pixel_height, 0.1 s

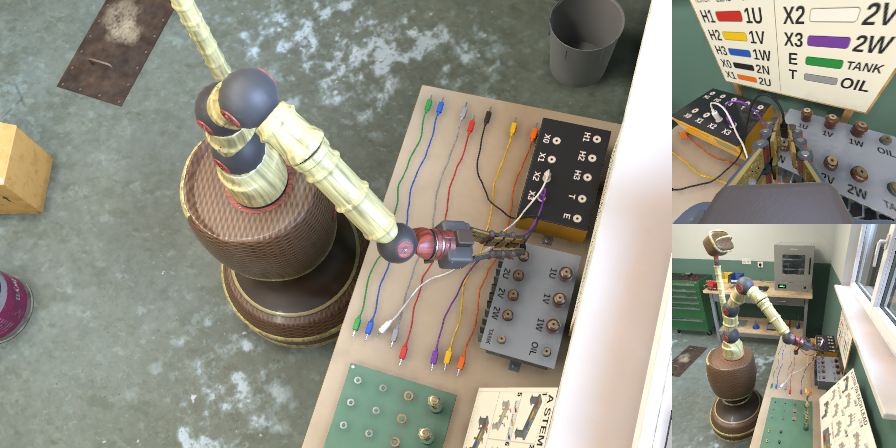R 112 1617 568, 86 51 10, 11 0 -99, 12. Camera 1788, -15 92 37, 99 17 0

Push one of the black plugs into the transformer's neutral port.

R514246168500500500488
